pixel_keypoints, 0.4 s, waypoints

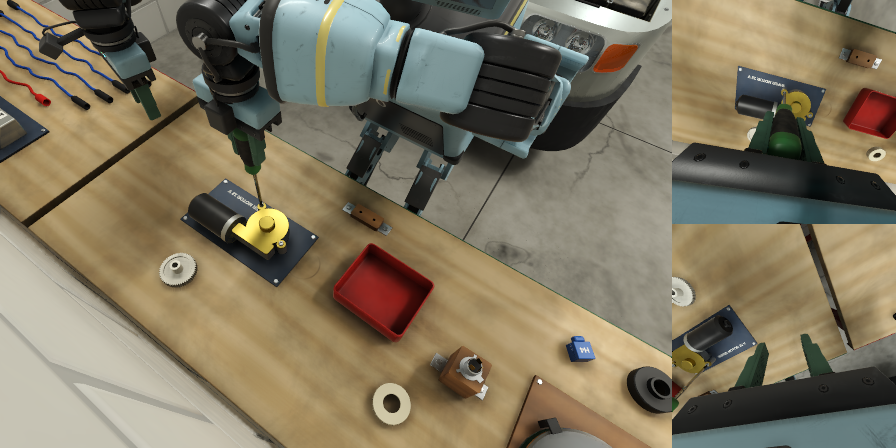R -344 -218 677, -4 53 85, -64 -67 39, 46. L -137 -115 591, -5 53 85, 83 49 -26, 29. Base. Camera 1494, 3 -53 -85

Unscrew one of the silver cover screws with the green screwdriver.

R280227500 L399297506420390518407394491 B500500500
